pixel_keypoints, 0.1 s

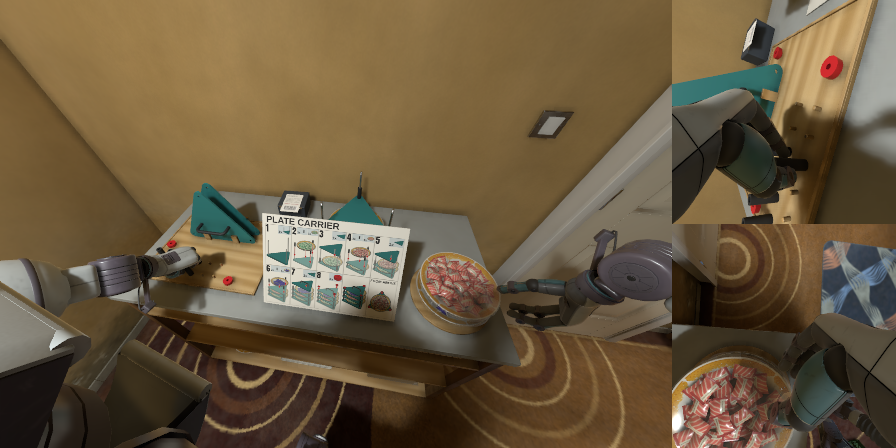R 455 196 579, -56 19 80, 57 80 21, 48, tips 21 24 153, 30 92 154, 6 93 155. L -513 151 770, -40 36 84, -64 55 -54, 5, tips 22 -40 153, 24 -75 155, 9 -55 93. Base. Head 22 46. Camera 709, 0 -70 -72

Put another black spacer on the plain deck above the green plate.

R740618500667595499680627502t500500500 L344552500348566504352562496t501492498i502507498m500500496 B500500500
